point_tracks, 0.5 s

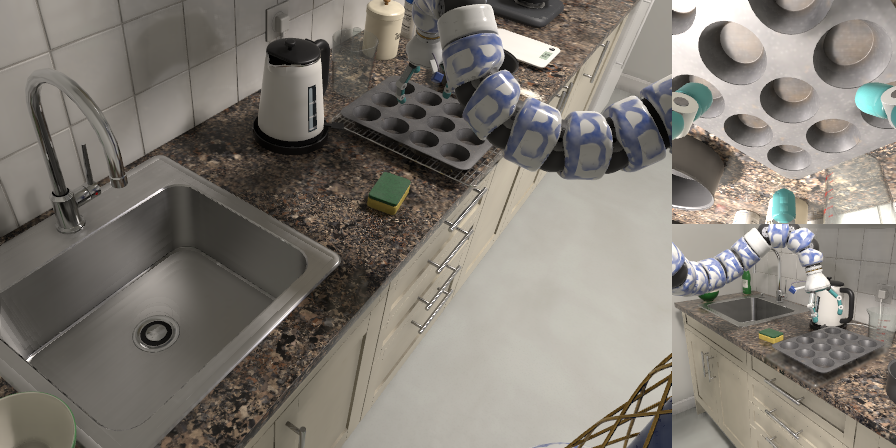R 195 -314 1335, 1 51 86, -93 -32 20, 99, tips 0 -58 146, 50 29 146, -50 29 147. Camera 980, 8 -73 -68
0: (427.1, 44.4, 1.232)
1: (446.0, 92.2, 1.322)
2: (396.0, 78.2, 1.347)
3: (0.000, -0.058, 0.146)
4: (0.050, 0.029, 0.146)
5: (-0.050, 0.029, 0.147)

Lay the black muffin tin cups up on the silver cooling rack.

done
